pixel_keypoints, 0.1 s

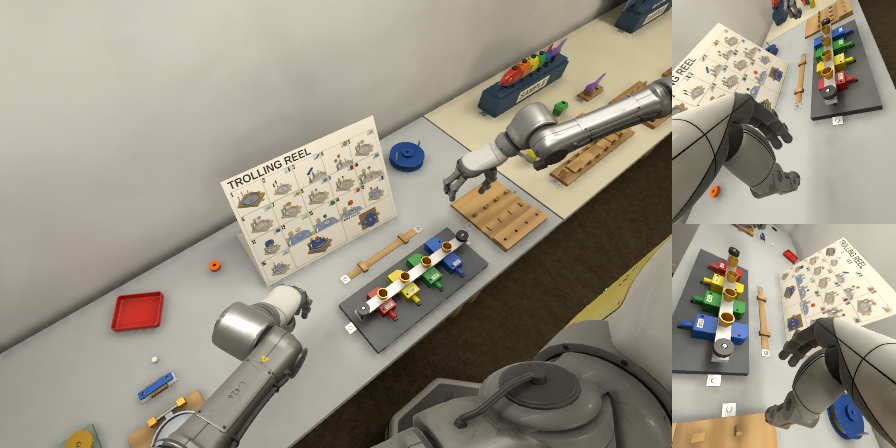R 346 -83 1073, 0 58 81, -99 11 -7, 66, tips 12 10 134, 26 93 135, 6 92 135, -11 43 71. L -87 210 859, 1 58 81, -39 75 -53, 40, tips 14 -22 134, 26 -78 136, 7 -79 135, -11 -43 71. Base. Camera 952, -1 -58 -81

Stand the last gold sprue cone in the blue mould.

R648378527652425525619431525t500499500i500501500m500501500r500500500 L452611500451668498465627502t500500500i500500500m500500500r500500500 B500500500
